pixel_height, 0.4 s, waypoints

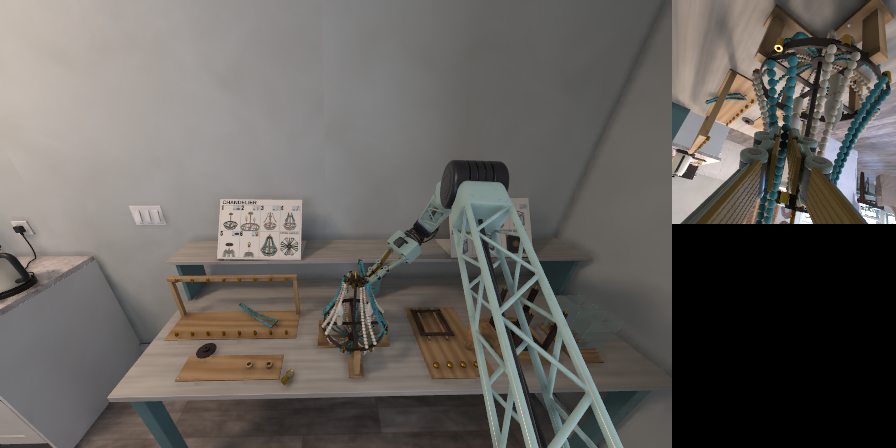R 152 625 789, -74 58 -34, 48 12 -87, 10. Base. Camera 907, 0 42 91, 100 0 0

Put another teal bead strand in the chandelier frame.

R366282257505491514490 B500500500
